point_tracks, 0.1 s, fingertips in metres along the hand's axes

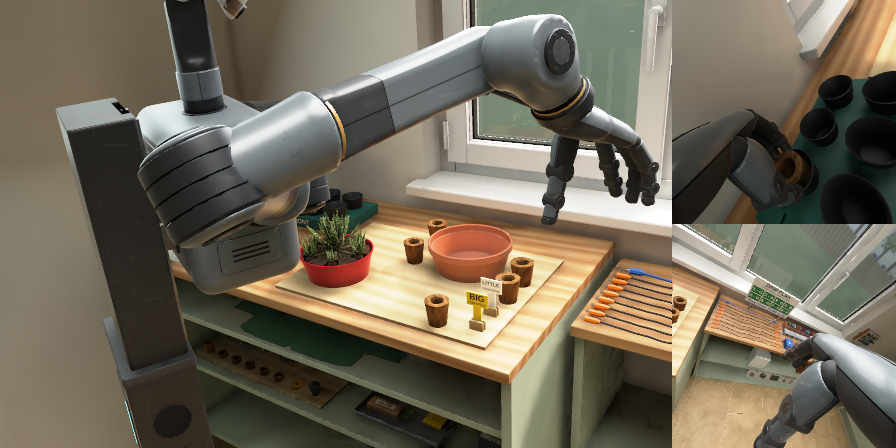R 303 -27 797, 11 92 39, 89 -26 37, 96, tips 17 -13 122, 29 106 123, 6 107 125, -18 107 121. L -79 -120 1952, 11 92 38, -93 23 -29, 41, tips 17 -14 124, 26 -72 124, 6 -71 125, -13 -42 57. Base. Camera 1520, -10 -92 -39
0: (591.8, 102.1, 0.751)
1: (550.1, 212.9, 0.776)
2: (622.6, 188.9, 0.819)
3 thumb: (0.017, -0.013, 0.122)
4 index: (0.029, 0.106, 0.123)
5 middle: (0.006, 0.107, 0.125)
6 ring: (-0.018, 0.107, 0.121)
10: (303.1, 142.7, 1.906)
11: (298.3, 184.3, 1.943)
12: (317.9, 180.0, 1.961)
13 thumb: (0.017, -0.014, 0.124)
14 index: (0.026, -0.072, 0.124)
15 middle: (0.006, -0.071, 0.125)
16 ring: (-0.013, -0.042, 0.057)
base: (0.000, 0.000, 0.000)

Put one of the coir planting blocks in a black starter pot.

0: (592.0, 102.1, 0.751)
1: (550.3, 212.9, 0.776)
2: (622.8, 188.9, 0.819)
4 index: (0.029, 0.106, 0.124)
10: (303.2, 143.1, 1.907)
11: (300.7, 184.1, 1.945)
12: (315.8, 180.8, 1.959)
13 thumb: (0.017, -0.016, 0.124)
14 index: (0.026, -0.071, 0.124)
15 middle: (0.006, -0.070, 0.125)
16 ring: (-0.013, -0.043, 0.056)
